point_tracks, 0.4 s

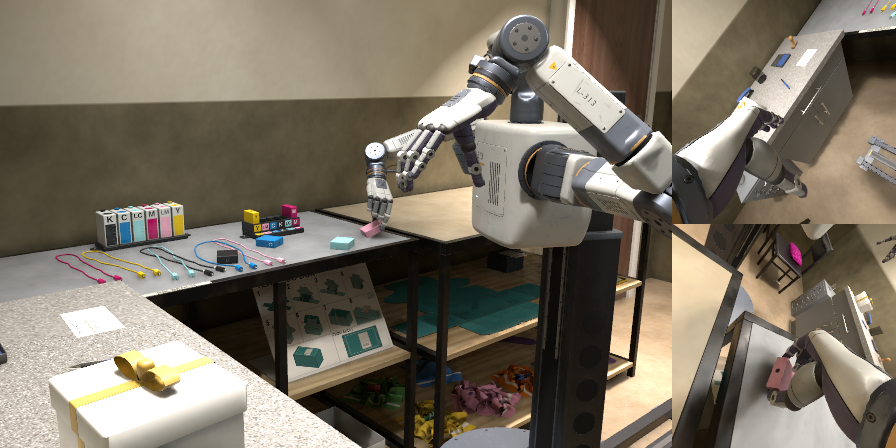R 130 0 1918, -19 97 16, 27 21 -94, 34, tips 15 12 124, 15 79 125, 7 44 72, -10 40 64, -22 39 58. L 157 -64 936, 0 98 22, 98 -4 19, 96, tips 15 12 123, 21 -106 124, 4 -106 125, -13 -107 122, -28 -104 102. Base. Camera 458, 0 -98 -22
0: (385.7, 184.6, 1.898)
1: (374.8, 221.2, 1.943)
2: (380.7, 224.9, 1.892)
3: (0.015, 0.012, 0.124)
4: (0.015, 0.079, 0.125)
5: (0.007, 0.044, 0.072)
6: (-0.010, 0.040, 0.064)
7: (-0.022, 0.039, 0.058)
10: (443.6, 97.7, 0.910)
11: (477.2, 178.6, 0.947)
12: (403.3, 181.0, 0.925)
13: (0.015, 0.012, 0.123)
14: (0.021, -0.106, 0.124)
15: (0.004, -0.106, 0.125)
16: (-0.013, -0.107, 0.122)
17: (-0.028, -0.104, 0.102)
base: (0.000, 0.000, 0.000)

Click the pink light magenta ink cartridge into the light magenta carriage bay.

0: (377.9, 175.9, 1.886)
1: (367.3, 213.1, 1.930)
2: (372.7, 216.5, 1.881)
3: (0.015, 0.014, 0.124)
4: (0.016, 0.077, 0.125)
7: (-0.021, 0.039, 0.058)
10: (443.3, 97.7, 0.910)
11: (477.0, 178.6, 0.947)
12: (403.0, 181.1, 0.925)
